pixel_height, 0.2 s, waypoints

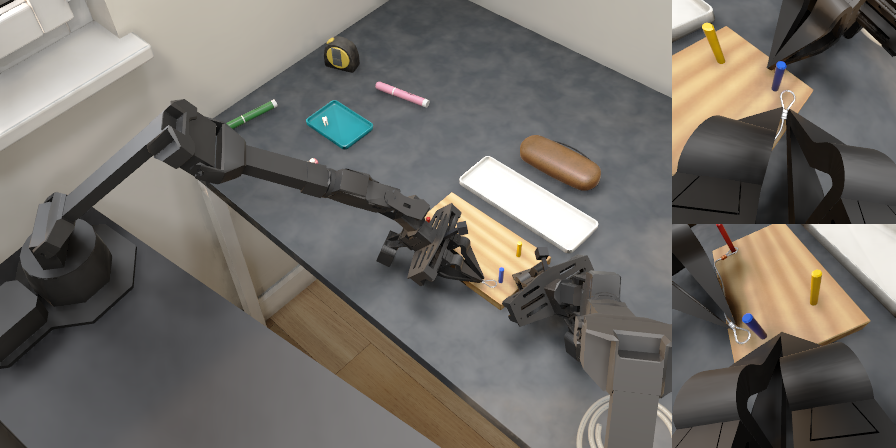R 182 1072 746, -38 65 66, 86 -2 52, 0. L 114 1067 754, 67 68 -30, -38 -3 -92, 5. Camera 1100, -8 77 64, 99 11 0

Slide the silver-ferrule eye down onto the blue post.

R517279028500500500500 L476276033500501500495
